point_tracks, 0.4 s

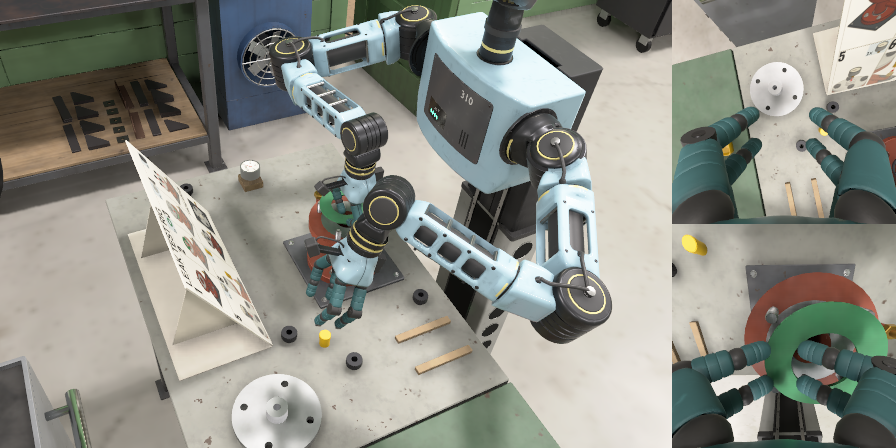R 36 -9 1286, -7 70 71, -43 -66 61, 21, tips 19 -18 109, 19 19 110, -19 19 110, -19 -18 110. L -16 134 1022, -43 75 50, -24 -63 74, 48, tips 19 32 131, 19 -32 131, -19 -32 131, -19 32 131. Base. Camera 1073, 6 -70 -71
0: (357.9, 174.8, 1.201)
1: (356.9, 225.0, 1.273)
2: (348.0, 212.0, 1.299)
3: (0.019, -0.018, 0.109)
4: (0.019, 0.019, 0.110)
5: (-0.019, 0.019, 0.110)
6: (-0.019, -0.018, 0.110)
10: (357.8, 251.3, 0.962)
11: (320.5, 289.9, 1.047)
12: (330.0, 319.7, 0.997)
13: (0.019, 0.032, 0.131)
14: (0.019, -0.032, 0.131)
15: (-0.019, -0.032, 0.131)
16: (-0.019, 0.032, 0.131)
base: (0.000, 0.000, 0.000)

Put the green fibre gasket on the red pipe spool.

0: (360.9, 177.2, 1.208)
1: (358.2, 225.3, 1.284)
2: (352.4, 217.1, 1.300)
3: (0.019, -0.014, 0.107)
4: (0.019, 0.014, 0.107)
5: (-0.019, 0.014, 0.107)
6: (-0.019, -0.014, 0.108)
10: (357.8, 251.2, 0.962)
11: (320.5, 289.8, 1.047)
12: (330.1, 319.8, 0.996)
13: (0.019, 0.032, 0.130)
14: (0.019, -0.032, 0.130)
15: (-0.019, -0.032, 0.130)
16: (-0.019, 0.032, 0.130)
